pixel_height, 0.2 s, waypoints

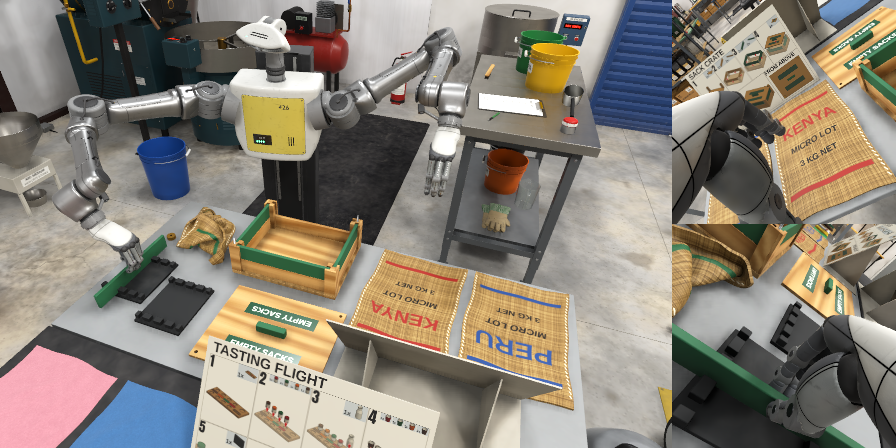R -562 866 952, 3 100 -2, 94 -4 -34, 5, tips 17 39 134, 25 59 136, 6 60 135, -11 61 131. L 289 644 1079, -1 100 0, 27 0 96, 104, tips 9 10 133, 25 -112 135, 6 -113 135, -11 -113 131. Base. Camera 918, 1 60 80, 100 -2 0

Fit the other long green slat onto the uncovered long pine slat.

R131262054500500500495t502520493i498488495m500495498r500499500 L432179273500500500500 B500500500
